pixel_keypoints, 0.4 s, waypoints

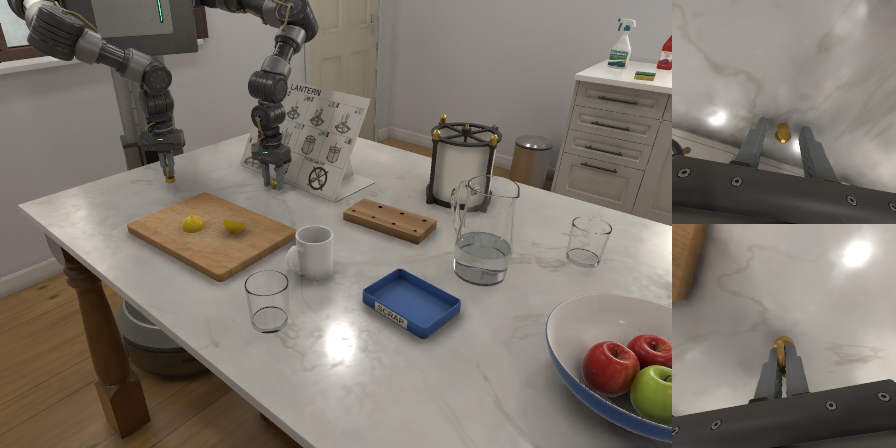R -493 -155 1456, 0 87 49, -100 4 -6, 7. L -186 -120 1469, 0 88 48, -84 -26 48, 38. Base. Camera 622, 0 -87 -48

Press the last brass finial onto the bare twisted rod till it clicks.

R326362500336420500331420500 L434381500434437494440440506 B500500500
